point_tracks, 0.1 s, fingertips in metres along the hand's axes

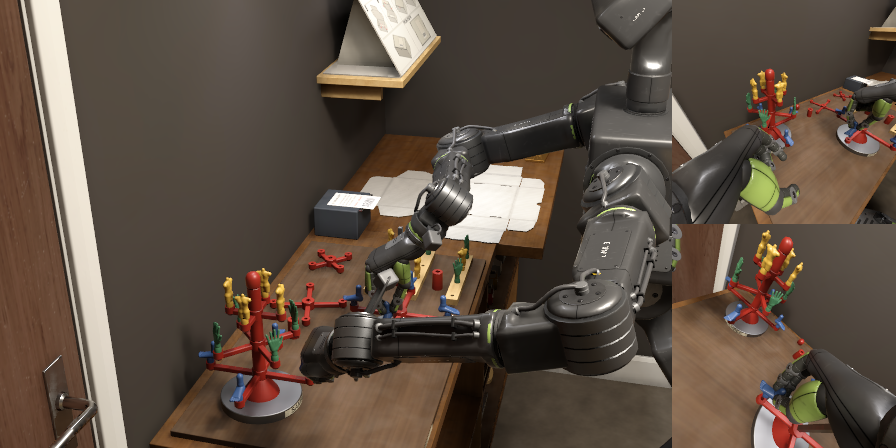R 93 144 1598, 5 92 40, -98 -3 19, 0, tips 16 39 124, 24 56 126, 7 52 125, -10 43 56, -22 42 51. L 22 214 1366, 37 51 78, 82 22 -53, 22, tips 15 -21 124, 15 -73 125, 7 -43 74, -10 -40 66, -22 -39 60. Base. Camera 926, -3 -91 -42
0: (386.0, 242.9, 1.550)
1: (393.2, 304.6, 1.596)
2: (382.0, 304.1, 1.600)
3 thumb: (0.016, 0.039, 0.124)
4 index: (0.024, 0.056, 0.126)
5 middle: (0.007, 0.052, 0.125)
6 ring: (-0.010, 0.043, 0.056)
7 little: (-0.022, 0.042, 0.051)
10: (319.2, 331.5, 1.272)
11: (361.2, 368.5, 1.354)
12: (338.0, 360.0, 1.377)
13 thumb: (0.015, -0.021, 0.124)
14 index: (0.015, -0.073, 0.125)
15 middle: (0.007, -0.043, 0.074)
16 ring: (-0.010, -0.040, 0.066)
17 little: (-0.022, -0.039, 0.060)
base: (0.000, 0.000, 0.000)

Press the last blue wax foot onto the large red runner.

0: (394.4, 245.0, 1.547)
1: (395.3, 305.7, 1.598)
2: (384.0, 304.9, 1.599)
3 thumb: (0.016, 0.058, 0.117)
4 index: (0.021, 0.044, 0.121)
5 middle: (0.006, 0.044, 0.121)
7 little: (-0.021, 0.041, 0.051)
10: (319.1, 331.8, 1.272)
11: (361.4, 368.8, 1.354)
12: (337.8, 360.2, 1.377)
15 middle: (0.007, -0.043, 0.073)
16 ring: (-0.010, -0.041, 0.065)
17 little: (-0.021, -0.039, 0.060)
